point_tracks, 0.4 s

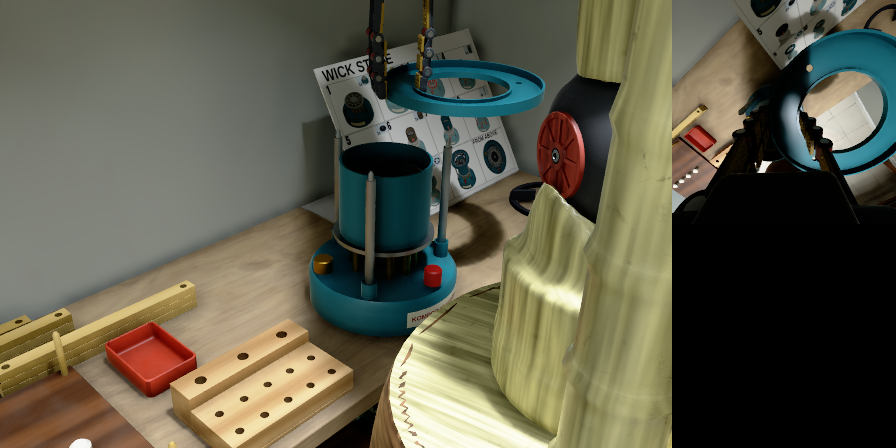R 88 -199 952, 1 88 47, 99 -9 14, 45. Camera 564, -1 -89 -46
0: (402.4, -13.5, 0.895)
1: (376.0, 79.3, 0.947)
2: (422.4, 76.6, 0.956)

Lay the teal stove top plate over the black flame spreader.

0: (344.0, -7.6, 0.834)
1: (324.1, 91.1, 0.886)
2: (364.4, 88.7, 0.894)
